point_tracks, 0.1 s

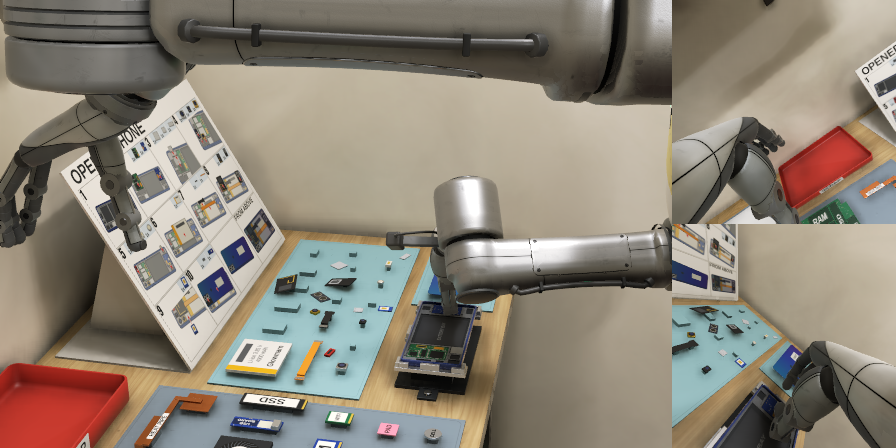R 150 100 1505, 3 84 54, 6 -54 84, 10, tips 17 32 123, 18 70 124, 6 47 80, -11 43 71. L -248 7 1078, 2 92 39, 97 7 -22, 104, tips 9 10 133, 25 -112 135, 6 -113 135, -11 -113 131. Base. Camera 736, -2 -92 -39
0: (448.6, 222.4, 1.440)
1: (446.5, 303.8, 1.493)
2: (446.0, 290.5, 1.518)
3: (0.017, 0.032, 0.123)
4: (0.018, 0.070, 0.124)
5: (0.006, 0.047, 0.080)
6: (-0.011, 0.043, 0.071)
10: (64.0, 110.8, 1.031)
11: (138.4, 234.3, 1.065)
12: (20.5, 225.3, 1.092)
13: (0.009, 0.010, 0.133)
14: (0.025, -0.112, 0.135)
15: (0.006, -0.113, 0.135)
16: (-0.011, -0.113, 0.131)
base: (0.000, 0.000, 0.000)

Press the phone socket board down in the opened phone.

0: (447.8, 225.7, 1.445)
1: (446.0, 306.4, 1.498)
2: (444.1, 293.1, 1.523)
3: (0.016, 0.032, 0.123)
4: (0.018, 0.069, 0.124)
10: (64.0, 110.7, 1.031)
11: (138.5, 234.1, 1.065)
12: (20.7, 225.2, 1.092)
